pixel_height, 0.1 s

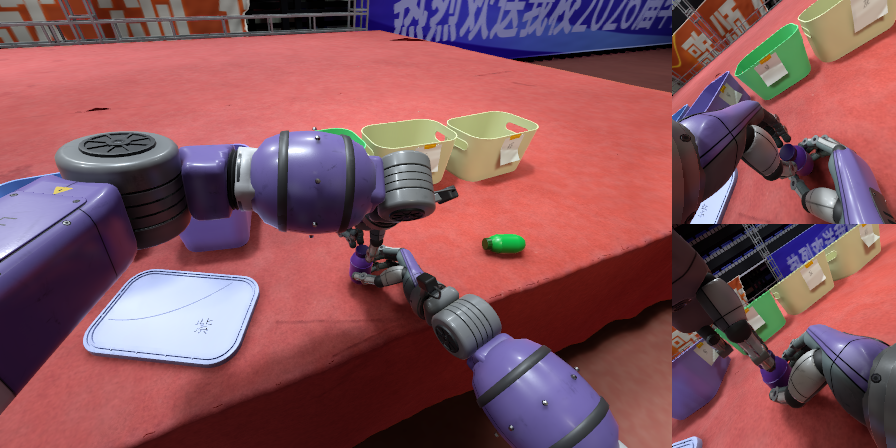R 55 436 406, -84 39 37, 40 0 92, 37, tips 16 19 124, 21 71 125, 5 72 125, -13 66 121. L 50 386 406, 1 100 0, 45 0 -89, 31, tips 15 -24 125, 24 -70 125, 7 -70 125, -10 -40 66. Camera 478, 0 63 78, 100 0 0

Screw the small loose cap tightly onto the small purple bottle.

R363267037499500500485t502540485i499478493m500488497r501495498 L361248090499451501501t500500500m500500500r500500500
